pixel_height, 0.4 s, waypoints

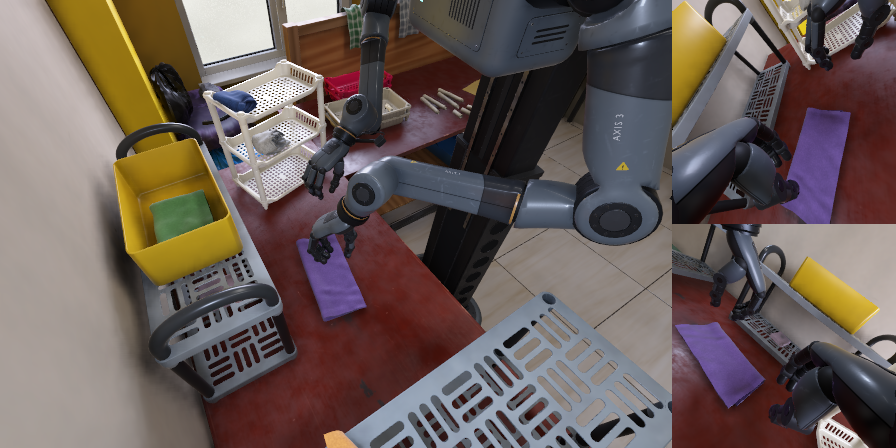R -47 610 656, -14 97 -18, -75 -22 -63, 29, tips 17 24 124, 26 69 125, 6 69 125, -15 69 121. L -15 606 449, 13 98 -16, 94 -18 -28, 29, tips 17 -24 124, 26 -69 125, 6 -69 124, -15 -70 121. Base. Camera 743, -2 75 66, 100 3 0

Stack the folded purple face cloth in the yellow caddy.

R323189136501497498501t500499500i500500500m500500500r500500500 L328246138500544500501t500500500i500500500r500500500 B500500500
